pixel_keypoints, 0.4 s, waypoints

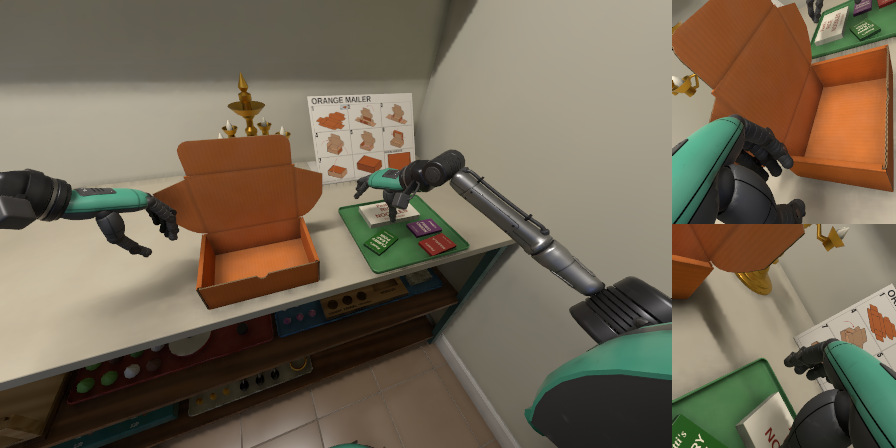R 104 -48 628, -4 55 83, -73 -58 35, 96, tips 15 -12 123, 21 106 124, 4 107 125, -13 107 121, -28 105 102. L -330 33 435, 10 73 68, -55 61 -57, 31, tips 15 -24 124, 21 -70 125, 4 -70 125, -12 -71 122, -28 -73 109. Base. Head -19 33. Camera 1287, 5 -75 -66

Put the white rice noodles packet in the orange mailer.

R558404617561478552539444597t500500500i500500500m500500500r500500500l500500500 L274445500310537504334513497t500501500i500500500m500500500r500500500l500499500 B500500500
